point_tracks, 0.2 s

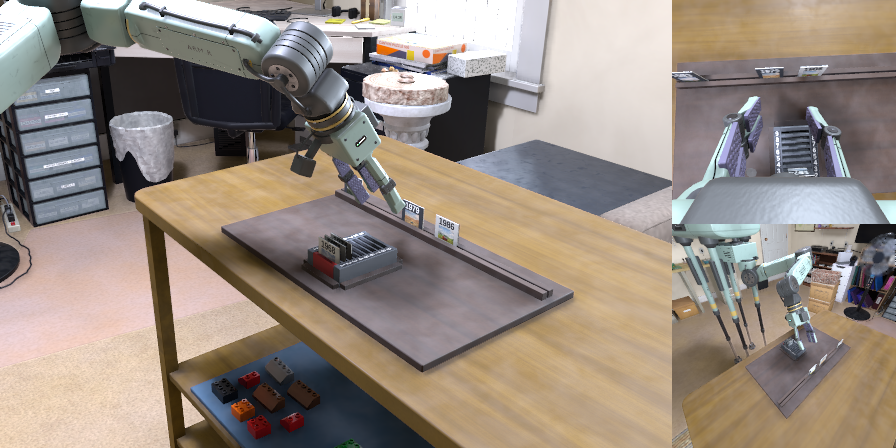R 63 -44 1029, 45 64 62, 56 34 -76, 58. Camera 491, 0 -91 -42
0: (341.6, 132.3, 0.954)
1: (362.6, 184.5, 1.058)
2: (395.2, 201.3, 0.999)

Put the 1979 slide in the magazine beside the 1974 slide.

0: (367.0, 128.7, 0.984)
1: (379.6, 179.6, 1.091)
2: (416.1, 194.6, 1.036)
